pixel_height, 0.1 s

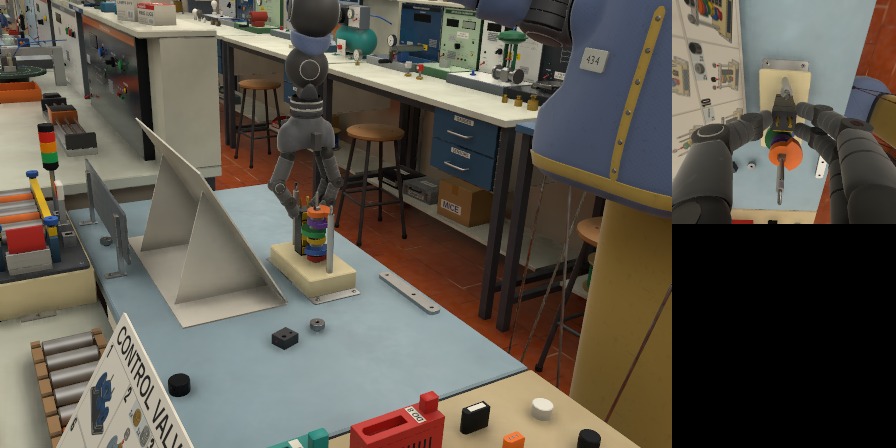R -46 430 1181, 0 100 0, 88 0 48, 26, tips 0 -25 176, 15 24 178, -15 24 177. Base. Camera 567, 1 37 93, 100 -3 0

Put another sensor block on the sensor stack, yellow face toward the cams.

R304205137500500500487t500499500i500501500m500501500 B500500500
